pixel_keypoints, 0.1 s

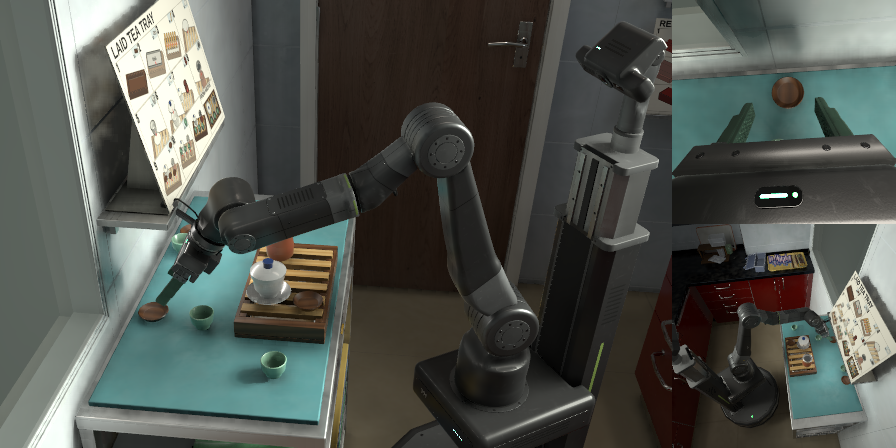R -312 113 1394, -60 66 45, 7 -52 85, 77. Base. Camera 927, 2 -85 -52

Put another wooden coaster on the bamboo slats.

R349540514309623514323577513
